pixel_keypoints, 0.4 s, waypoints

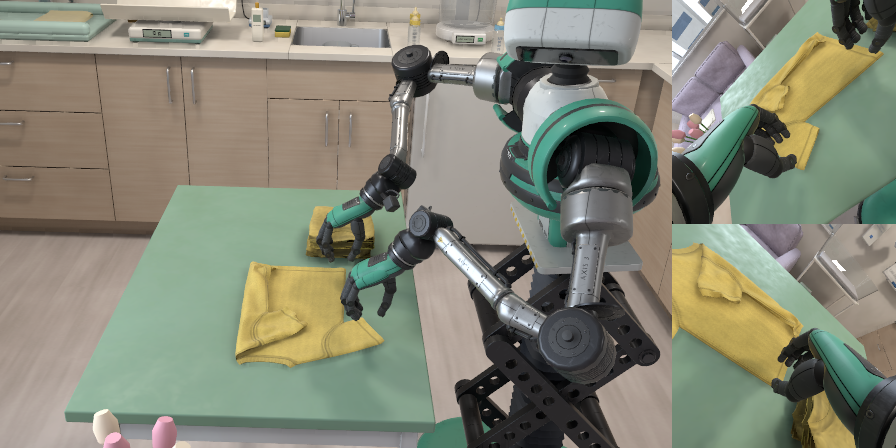R 11 68 1596, -6 89 46, -100 -4 -5, 27, tips 15 26 124, 21 68 125, 4 68 125, -12 69 121, -27 70 109. L 65 161 1406, 0 89 46, 98 9 -15, 27, tips 15 -26 125, 21 -68 125, 4 -68 125, -12 -69 122, -27 -70 109. Base. Camera 850, 3 -89 -46

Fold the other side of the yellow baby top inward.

R509484506515558506493556505t500500500i500500500m500500500r500500500l500500500 L544563507549646508528642505t501500500m500500500r500500500l500500500 B500500500
